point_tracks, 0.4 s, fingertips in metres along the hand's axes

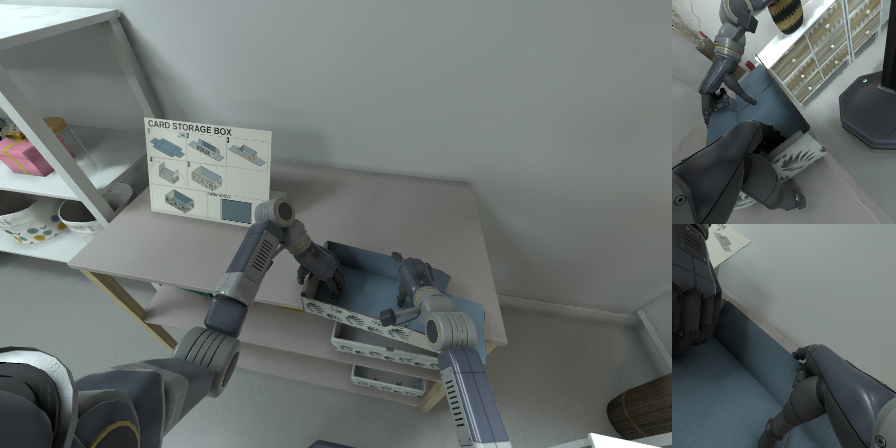R 158 140 732, -12 27 95, -6 -96 27, 78, tips 15 -17 120, 15 109 122, 6 43 74, -10 40 66, -21 39 59. L -48 164 736, -7 68 73, -93 -30 19, 77, tips 15 -1 125, 21 -94 126, 4 -92 126, -13 -90 122, -30 -93 108. Base. Camera 1463, 0 -70 -72
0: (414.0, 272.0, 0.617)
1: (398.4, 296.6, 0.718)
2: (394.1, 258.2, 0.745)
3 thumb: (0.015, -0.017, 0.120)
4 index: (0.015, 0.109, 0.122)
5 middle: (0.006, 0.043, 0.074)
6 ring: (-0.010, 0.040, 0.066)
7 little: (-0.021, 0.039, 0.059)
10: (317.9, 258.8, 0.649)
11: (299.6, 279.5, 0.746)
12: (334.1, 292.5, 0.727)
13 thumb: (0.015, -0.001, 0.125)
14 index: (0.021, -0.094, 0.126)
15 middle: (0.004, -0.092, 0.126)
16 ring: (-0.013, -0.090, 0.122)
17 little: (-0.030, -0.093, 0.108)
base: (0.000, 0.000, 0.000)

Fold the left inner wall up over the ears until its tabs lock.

0: (413.3, 270.7, 0.618)
1: (397.9, 295.6, 0.717)
2: (393.3, 260.4, 0.745)
3 thumb: (0.014, -0.016, 0.120)
4 index: (0.015, 0.092, 0.127)
5 middle: (0.007, 0.045, 0.076)
10: (317.7, 262.1, 0.659)
11: (296.6, 281.1, 0.758)
12: (337.0, 296.3, 0.735)
13 thumb: (0.015, 0.012, 0.123)
14 index: (0.021, -0.105, 0.125)
15 middle: (0.004, -0.112, 0.124)
16 ring: (-0.013, -0.107, 0.121)
17 little: (-0.028, -0.104, 0.102)
